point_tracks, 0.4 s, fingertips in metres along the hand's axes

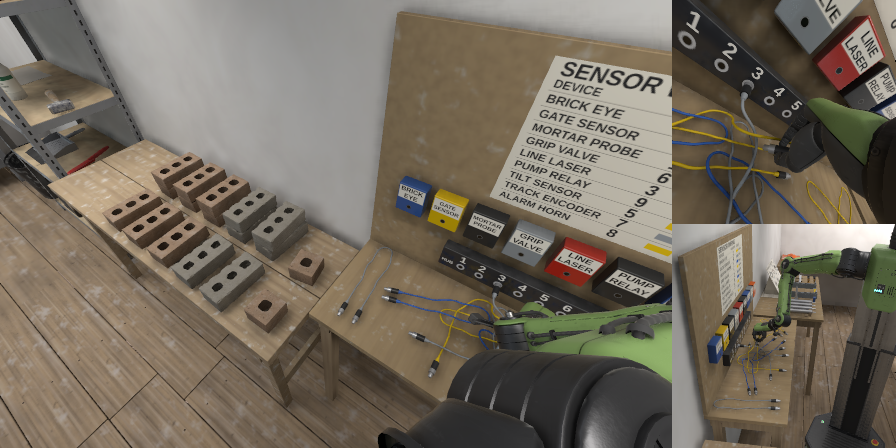R 445 254 728, 30 63 72, 71 -65 28, 3, tips 15 34 124, 16 59 125, 7 46 62, -10 44 55. Base. Head -34 46. Camera 1624, 0 -70 -72
0: (532.0, 308.7, 0.642)
1: (521.3, 334.2, 0.725)
2: (526.5, 326.9, 0.732)
3 thumb: (0.015, 0.034, 0.124)
4 index: (0.016, 0.059, 0.125)
5 middle: (0.007, 0.046, 0.062)
6 ring: (-0.010, 0.044, 0.055)
base: (0.000, 0.000, 0.000)
head: (-0.599, 0.800)

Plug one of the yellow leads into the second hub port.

0: (522.6, 306.6, 0.641)
1: (509.3, 328.2, 0.731)
2: (515.3, 323.0, 0.734)
3 thumb: (0.016, 0.049, 0.119)
4 index: (0.018, 0.043, 0.119)
